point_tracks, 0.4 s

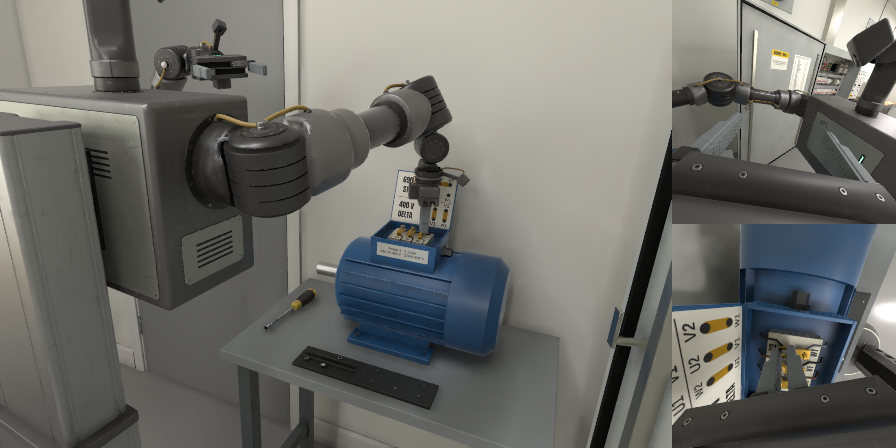R 224 9 1182, -2 94 34, -7 33 -94, 9. L -208 -315 961, 53 36 -77, -85 22 -48, 110. Base. Camera 701, 2 -94 -33
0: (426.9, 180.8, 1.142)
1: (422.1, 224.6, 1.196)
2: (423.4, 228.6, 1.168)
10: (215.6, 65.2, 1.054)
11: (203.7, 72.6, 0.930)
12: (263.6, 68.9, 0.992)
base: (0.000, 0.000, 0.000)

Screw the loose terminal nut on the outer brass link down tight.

0: (427.1, 180.1, 1.141)
1: (426.9, 225.1, 1.188)
2: (419.1, 226.9, 1.174)
10: (215.4, 65.3, 1.053)
11: (203.4, 72.8, 0.929)
12: (263.4, 69.0, 0.992)
